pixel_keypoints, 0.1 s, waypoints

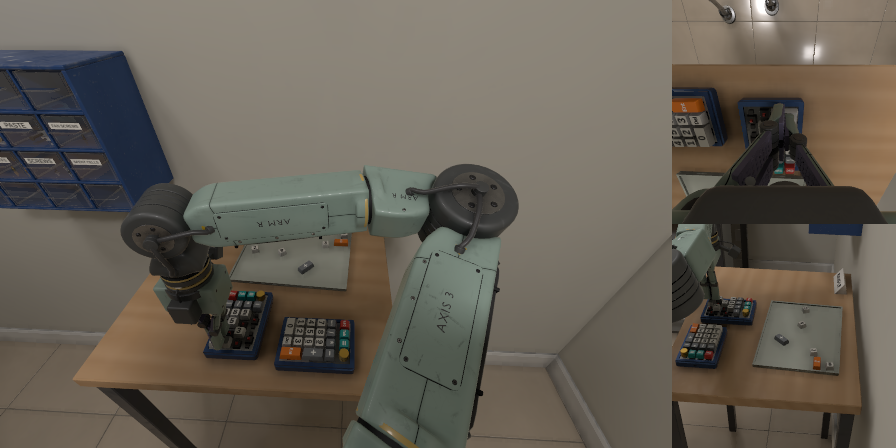R -205 188 496, 0 78 62, -100 -3 4, 0. Base. Camera 510, 0 -78 -62

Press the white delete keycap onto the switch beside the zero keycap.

R362584493391652495376651496 B500500500
